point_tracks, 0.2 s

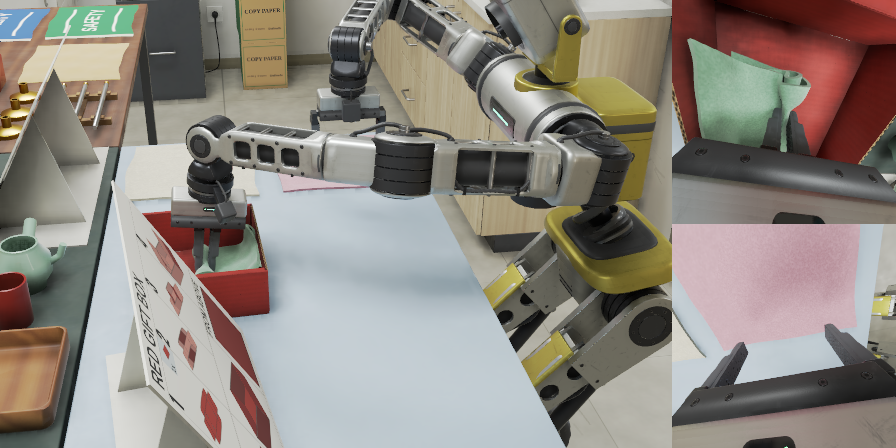R 23 -138 1669, 0 88 48, 99 -7 13, 108. L -205 60 1376, -12 88 46, -98 -3 -20, 9. Base. Camera 739, -1 -88 -48
0: (347.1, 90.4, 1.612)
1: (313.4, 152.6, 1.661)
2: (380.0, 148.4, 1.677)
10: (208.5, 193.0, 1.320)
11: (194.9, 261.5, 1.373)
12: (213.4, 261.9, 1.378)
base: (0.000, 0.000, 0.000)

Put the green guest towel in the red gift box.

0: (347.0, 90.4, 1.612)
1: (313.3, 152.6, 1.661)
2: (379.9, 148.4, 1.677)
10: (207.8, 193.7, 1.321)
11: (195.3, 262.1, 1.374)
12: (210.7, 262.6, 1.378)
